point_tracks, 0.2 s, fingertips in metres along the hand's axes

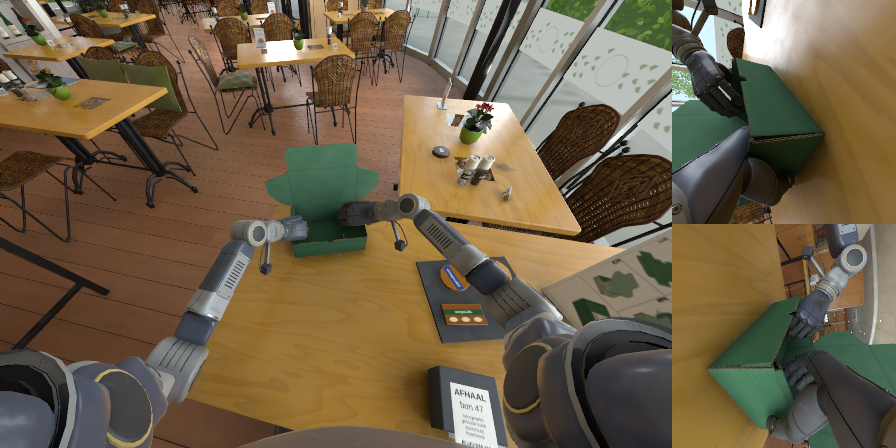R 61 -14 775, -15 3 99, -99 8 -15, 54, tips 15 13 124, 21 82 125, 4 80 125, -13 80 121, -27 83 109. L -143 32 787, -18 2 98, -98 9 -18, 3, tips 15 -37 123, 18 -55 123, 5 -55 125, -12 -55 120, -28 -53 109. Base. Head -3 52. Camera 658, 0 -62 -78
0: (361.9, 217.0, 0.656)
1: (363.0, 218.1, 0.781)
2: (342.2, 219.7, 0.770)
3 thumb: (0.015, 0.013, 0.124)
4 index: (0.021, 0.082, 0.125)
5 middle: (0.004, 0.080, 0.125)
6 ring: (-0.013, 0.080, 0.121)
7 little: (-0.027, 0.083, 0.109)
10: (294.3, 232.9, 0.669)
11: (291.1, 232.5, 0.785)
12: (297.7, 231.9, 0.789)
13 thumb: (0.015, -0.037, 0.123)
14 index: (0.018, -0.055, 0.123)
15 middle: (0.005, -0.055, 0.125)
16 ring: (-0.012, -0.055, 0.120)
17 little: (-0.028, -0.053, 0.109)
base: (0.000, 0.000, 0.000)
head: (-0.051, 0.900)

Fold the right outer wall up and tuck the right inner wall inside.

0: (359.3, 220.2, 0.662)
1: (362.2, 218.8, 0.785)
2: (342.0, 221.2, 0.778)
4 index: (0.021, 0.080, 0.125)
5 middle: (0.004, 0.081, 0.125)
6 ring: (-0.013, 0.080, 0.122)
7 little: (-0.028, 0.083, 0.109)
10: (295.1, 237.0, 0.679)
11: (292.5, 234.8, 0.795)
12: (298.2, 234.2, 0.799)
13 thumb: (0.021, -0.075, 0.101)
14 index: (0.019, -0.039, 0.115)
15 middle: (0.005, -0.041, 0.118)
16 ring: (-0.012, -0.053, 0.119)
17 little: (-0.027, -0.052, 0.109)
head: (-0.049, 0.899)
